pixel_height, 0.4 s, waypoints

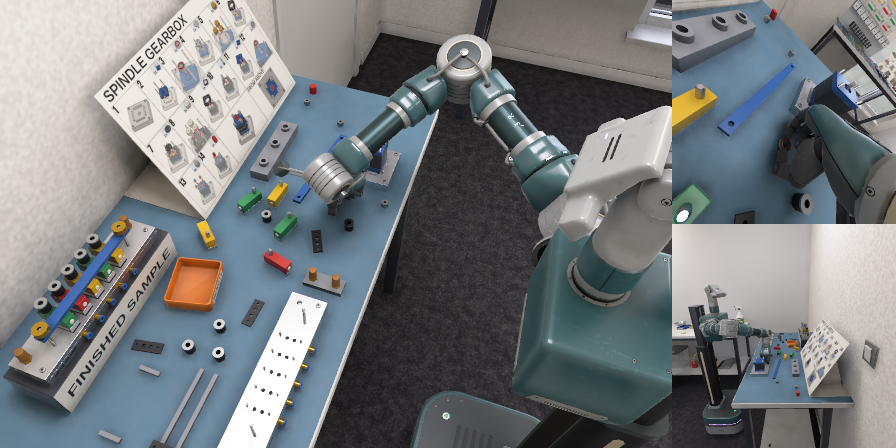R 6 919 767, 0 100 -1, 32 1 95, 8, tips 17 31 106, 18 64 107, 6 45 65, -10 41 58, -22 41 53. Base. Camera 915, 0 79 61, 100 0 0

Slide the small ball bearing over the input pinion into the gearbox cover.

R339189038500501500492t500502499i501497499m500500500r499501499l501499501 B500500501
